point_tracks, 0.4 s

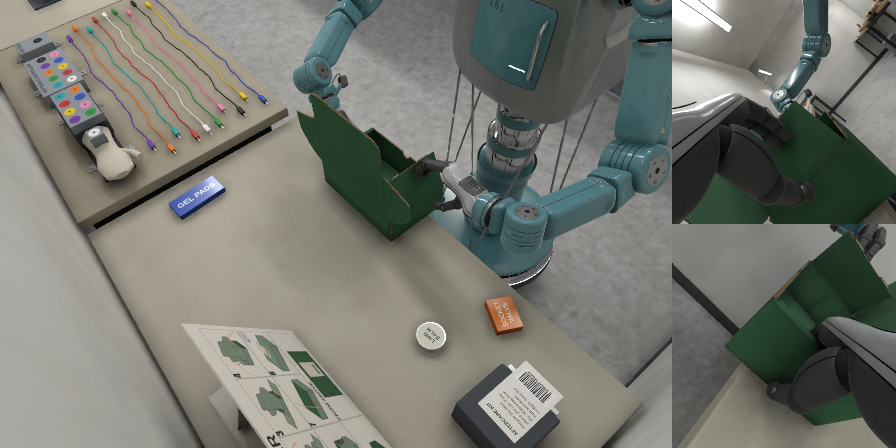R 38 -152 1200, 8 68 73, 61 55 -57, 6, tips 16 39 123, 21 59 123, 5 60 124. L 194 -70 996, -44 11 89, 45 89 11, 56, tips 15 -11 125, 21 -81 125, 4 -83 126. Base. Camera 1700, -8 -58 -81
0: (347.5, 119.5, 1.112)
1: (347.2, 158.0, 1.207)
2: (353.8, 163.0, 1.192)
3: (0.016, 0.039, 0.123)
4: (0.021, 0.059, 0.123)
5: (0.005, 0.060, 0.124)
10: (471.6, 176.6, 0.889)
11: (438.9, 205.1, 1.000)
12: (422.7, 171.6, 0.992)
13: (0.015, -0.011, 0.125)
14: (0.021, -0.081, 0.125)
15: (0.004, -0.083, 0.126)
base: (0.000, 0.000, 0.000)

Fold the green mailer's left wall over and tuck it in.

0: (348.6, 123.0, 1.119)
1: (348.8, 161.1, 1.214)
2: (353.9, 165.0, 1.202)
3: (0.016, 0.048, 0.120)
4: (0.021, 0.055, 0.122)
5: (0.004, 0.058, 0.123)
10: (467.8, 177.2, 0.895)
11: (435.8, 206.0, 1.006)
12: (419.5, 172.5, 0.998)
13: (0.015, -0.010, 0.125)
14: (0.021, -0.083, 0.125)
15: (0.004, -0.082, 0.126)
